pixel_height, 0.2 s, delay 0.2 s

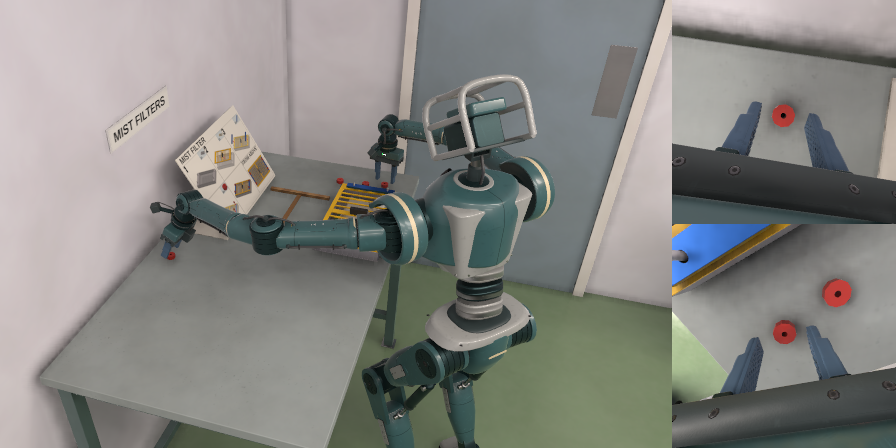R 201 1132 1926, 1 100 0, -87 1 49, 49. L -475 1132 1484, -41 90 14, 36 2 93, 49. Base. Camera 1171, 1 57 82, 100 -2 0

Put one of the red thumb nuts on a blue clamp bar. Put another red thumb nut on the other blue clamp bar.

R384182016500499500500 L170253018500504500500 B500500500
